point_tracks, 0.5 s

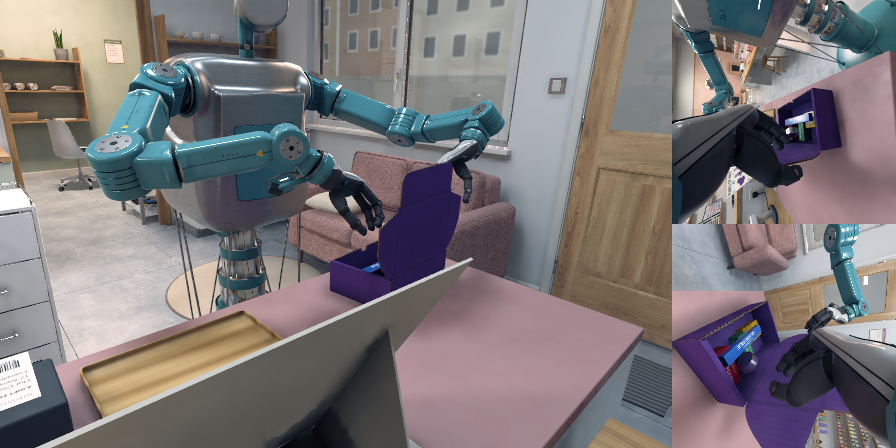R 61 6 840, 47 88 -2, 61 -30 73, 18, tips 16 33 122, 21 64 124, 4 68 125. L 276 -59 998, 7 96 -29, 99 -5 9, 36, tips 15 -21 124, 21 -73 125, 4 -73 125. Base. Camera 1223, 2 -95 -31
0: (337.4, 171.8, 0.843)
1: (360.5, 228.9, 0.826)
2: (371.4, 222.9, 0.854)
3: (0.016, 0.033, 0.122)
4: (0.021, 0.064, 0.124)
5: (0.004, 0.068, 0.125)
10: (446.0, 150.6, 1.032)
11: (465.4, 196.9, 1.000)
12: (441.9, 198.0, 0.995)
13: (0.015, -0.021, 0.124)
14: (0.021, -0.073, 0.125)
15: (0.004, -0.073, 0.125)
base: (0.000, 0.000, 0.000)

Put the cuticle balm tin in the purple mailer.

0: (361.1, 171.5, 0.896)
1: (365.4, 229.3, 0.871)
2: (389.1, 223.4, 0.884)
3: (0.015, 0.023, 0.124)
4: (0.021, 0.071, 0.125)
5: (0.004, 0.071, 0.126)
10: (446.1, 150.6, 1.032)
11: (465.6, 196.9, 1.000)
12: (442.0, 198.0, 0.995)
13: (0.015, -0.022, 0.124)
